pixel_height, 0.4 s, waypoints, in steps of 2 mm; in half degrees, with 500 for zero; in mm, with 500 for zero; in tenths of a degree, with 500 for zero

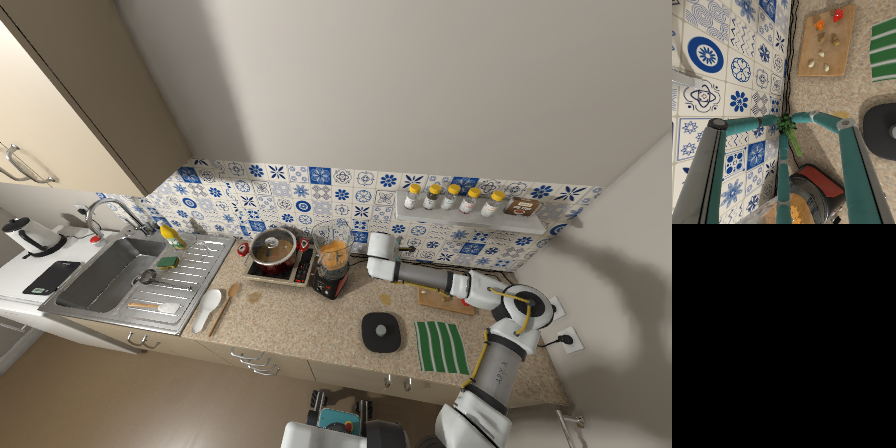R 246 785 561, 37 80 47, -50 60 -63, 28, tips 0 -19 199, 19 9 199, -18 9 199. Base. Camera 2032, 0 73 68, 100 0 0

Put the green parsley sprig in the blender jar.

R360235664499480500485t500507498i489494497m510496497 B500500500
